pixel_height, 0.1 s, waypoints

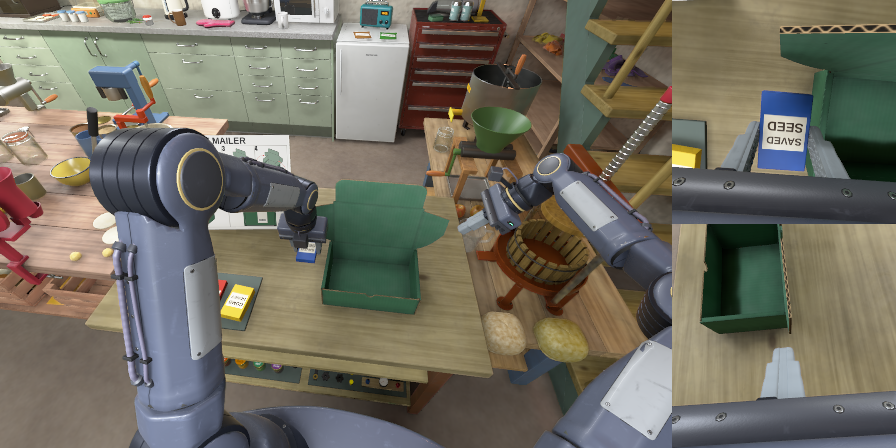R 322 553 506, -58 81 8, 13 0 99, 0. L -75 611 490, 2 99 17, 99 0 -13, 49. Base. Head 11 47. Camera 741, 0 73 69, 100 0 0

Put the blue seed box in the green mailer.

R463227188499502500500 L343247133500496499497 B500500500 E498500
